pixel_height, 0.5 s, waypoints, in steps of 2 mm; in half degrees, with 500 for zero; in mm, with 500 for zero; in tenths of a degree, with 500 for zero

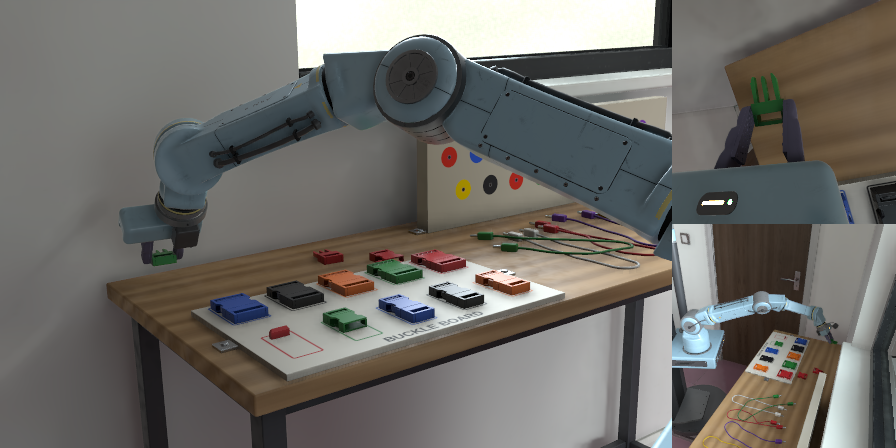R -241 305 1110, -27 79 56, 90 0 43, 33. Base. Camera 1160, -1 24 97, 100 3 0

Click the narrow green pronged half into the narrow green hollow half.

R270262434500492500490 B500500500
